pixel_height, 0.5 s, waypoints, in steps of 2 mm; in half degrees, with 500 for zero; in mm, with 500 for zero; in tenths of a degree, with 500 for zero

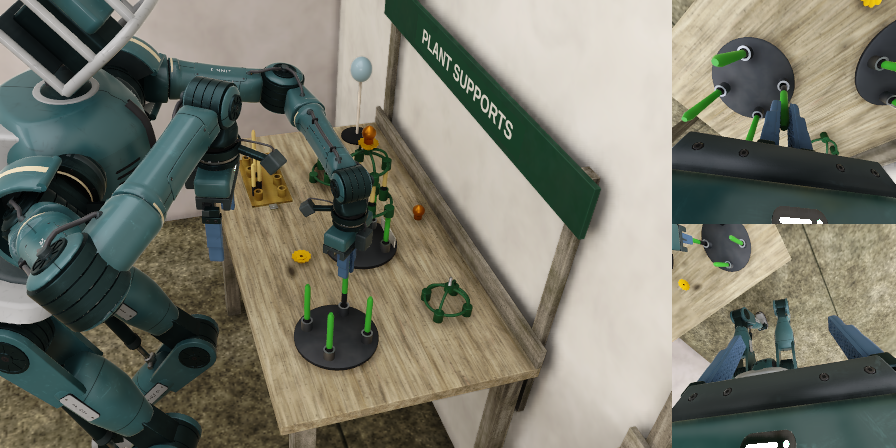R -142 680 829, 0 100 0, -1 0 -100, 110. L 58 967 1058, 0 100 1, 51 -1 86, 11. Base. Camera 1740, 2 63 78, 100 -4 0

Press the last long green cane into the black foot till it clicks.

L344282367499500501489 B500500500
